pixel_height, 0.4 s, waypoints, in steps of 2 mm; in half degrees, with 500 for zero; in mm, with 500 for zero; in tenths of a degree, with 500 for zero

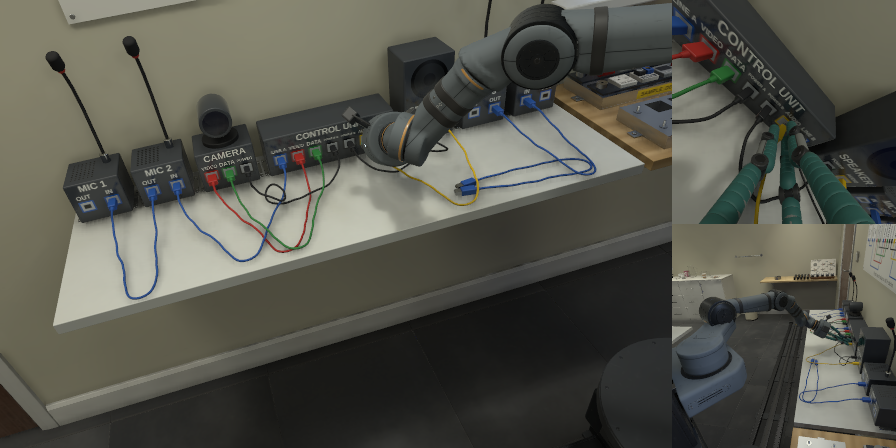R 14 571 992, -22 47 86, -12 -88 45, 14. Base. Camera 1389, -7 63 78, 99 11 0

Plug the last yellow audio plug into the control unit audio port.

R367135409500500500486 B500500500
